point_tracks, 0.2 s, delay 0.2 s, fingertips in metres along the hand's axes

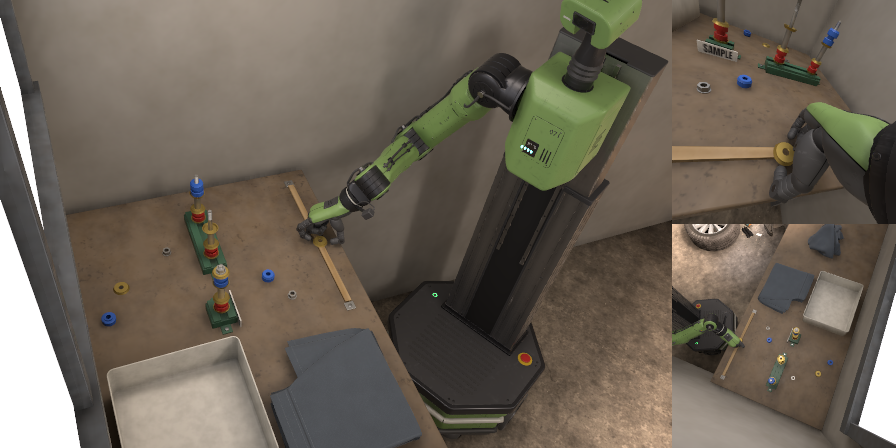R -41 49 1737, -13 79 60, -99 -14 -2, 30, tips 15 16 107, 16 78 107, 6 43 74, -10 40 66. Base. Camera 2109, 11 -68 -73
0: (324.6, 204.0, 1.665)
1: (328.7, 243.4, 1.737)
2: (309.5, 240.6, 1.736)
3 thumb: (0.015, 0.016, 0.107)
4 index: (0.016, 0.078, 0.107)
5 middle: (0.006, 0.043, 0.074)
6 ring: (-0.010, 0.040, 0.066)
base: (0.000, 0.000, 0.000)

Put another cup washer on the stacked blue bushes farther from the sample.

0: (324.4, 205.7, 1.669)
1: (328.3, 244.8, 1.742)
2: (309.7, 242.2, 1.740)
3 thumb: (0.016, 0.019, 0.107)
4 index: (0.016, 0.074, 0.107)
